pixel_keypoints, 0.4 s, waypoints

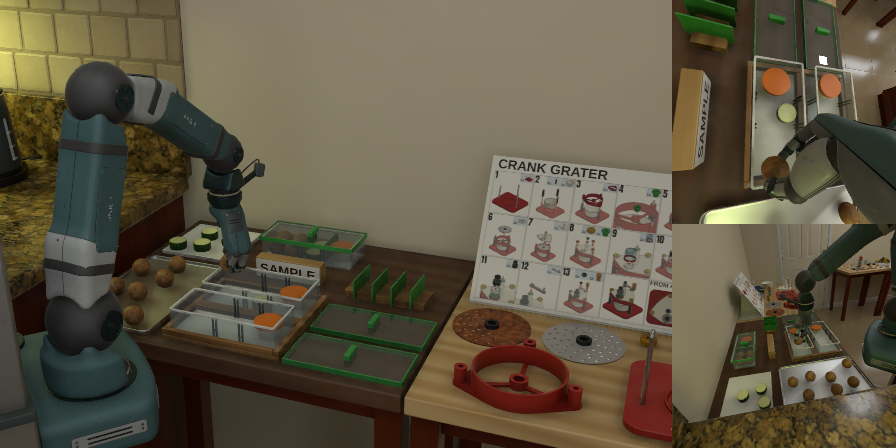R -211 70 1716, -26 54 80, 36 82 -44, 17, tips 15 25 124, 16 68 126, 6 45 64. Base. Camera 797, -1 -93 -38

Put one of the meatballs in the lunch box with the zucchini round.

R405533511393572508397586512t501506499i501494499m500500500
